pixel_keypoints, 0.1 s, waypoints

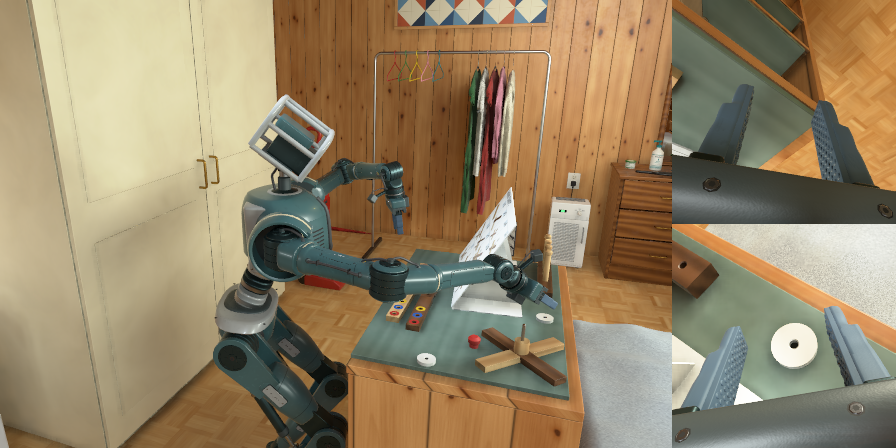R 552 201 1384, 74 44 51, 43 27 -86, 58. L 220 15 1824, 15 93 35, -12 -33 94, 44. Base. Camera 1544, -1 -95 -31

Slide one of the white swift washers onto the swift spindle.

R680586501693602501716619501 L557457500559500500563510500 B500500500
